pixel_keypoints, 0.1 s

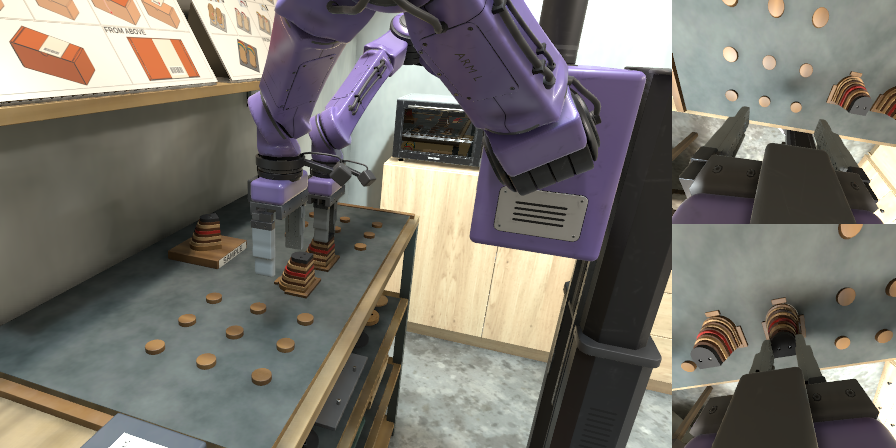R -23 17 964, -5 93 36, 32 -32 89, 33. L -84 45 707, -4 93 35, 32 -32 89, 94. Base. Camera 443, 4 -93 -36

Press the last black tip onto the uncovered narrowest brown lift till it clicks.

R490425499485514503491503495 L444428500459522500427565500
